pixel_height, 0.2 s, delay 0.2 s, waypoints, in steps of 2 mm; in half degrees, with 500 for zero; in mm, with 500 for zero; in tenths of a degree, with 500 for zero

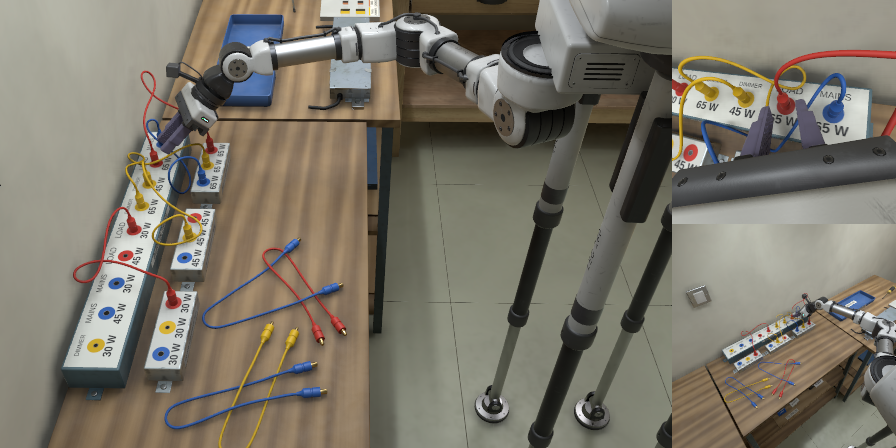R -356 886 1183, -69 67 -27, -35 2 94, 29. Base. Camera 1804, -1 69 73, 100 1 0

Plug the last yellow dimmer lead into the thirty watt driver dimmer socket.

R198104495501500500500 B500500500
